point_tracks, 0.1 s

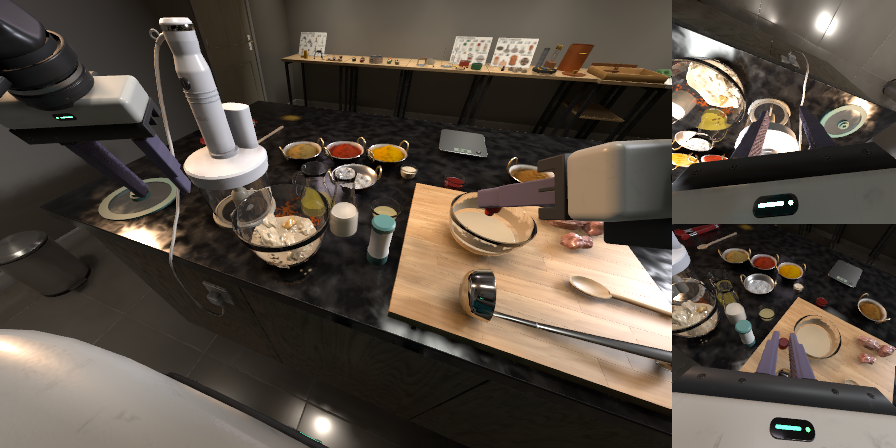R 215 -35 298, -6 -4 100, 100 -6 6, 18. L -292 -64 375, -7 44 89, -98 12 -13, 57. Base. Head 20 44. Camera 405, 0 -72 -69
0: (615.1, 184.8, 0.178)
1: (483.3, 197.6, 0.296)
2: (510.7, 196.0, 0.299)
10: (97.7, 125.2, 0.268)
11: (135.3, 187.2, 0.370)
12: (185.4, 182.8, 0.381)
base: (0.000, 0.000, 0.000)
head: (0.348, 0.767)

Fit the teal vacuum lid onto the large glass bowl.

0: (614.9, 184.8, 0.178)
1: (489.7, 197.3, 0.297)
2: (504.1, 196.4, 0.298)
10: (74.3, 131.4, 0.278)
11: (111.2, 191.9, 0.377)
12: (169.7, 185.4, 0.392)
